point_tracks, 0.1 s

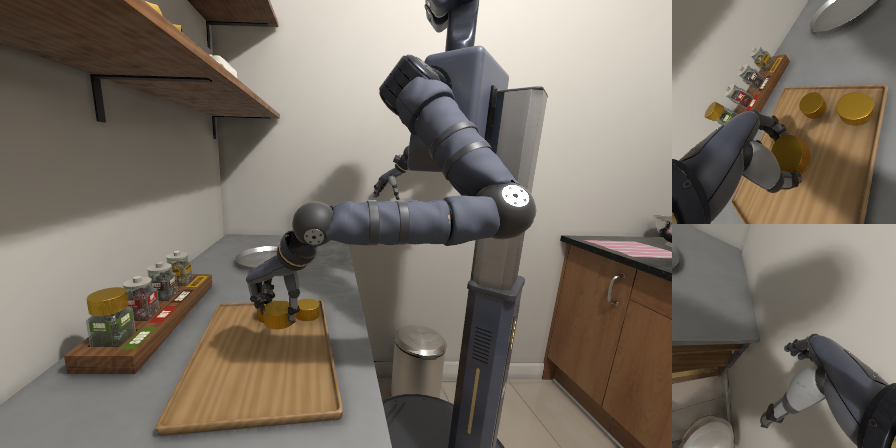R 232 -129 1392, -3 98 22, -78 -16 61, 96, tips 15 -12 123, 21 106 124, 4 106 125, -13 107 122, -28 104 102. L -117 173 600, -2 97 22, 83 14 -54, 52, tips 16 -10 125, 24 -77 125, 6 -76 125, -9 -40 58, -21 -41 53. Base. Camera 395, 2 -98 -22
0: (386.7, 168.8, 1.366)
1: (396.4, 196.4, 1.357)
2: (374.4, 193.9, 1.428)
3: (0.015, -0.012, 0.123)
4: (0.021, 0.106, 0.124)
5: (0.004, 0.106, 0.125)
6: (-0.013, 0.107, 0.122)
7: (-0.028, 0.104, 0.102)
10: (275.0, 252.1, 0.573)
11: (289.7, 315.0, 0.581)
12: (263.6, 304.4, 0.619)
13: (0.016, -0.010, 0.125)
14: (0.024, -0.077, 0.125)
15: (0.006, -0.076, 0.125)
16: (-0.009, -0.040, 0.058)
17: (-0.021, -0.041, 0.053)
base: (0.000, 0.000, 0.000)

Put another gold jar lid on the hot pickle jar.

0: (386.7, 168.8, 1.367)
1: (396.3, 196.4, 1.357)
2: (374.3, 193.9, 1.428)
10: (251.4, 238.8, 0.580)
11: (266.3, 298.3, 0.599)
12: (241.4, 294.1, 0.614)
13: (0.017, -0.033, 0.122)
14: (0.023, -0.065, 0.123)
15: (0.006, -0.064, 0.122)
16: (-0.010, -0.040, 0.058)
17: (-0.021, -0.041, 0.052)
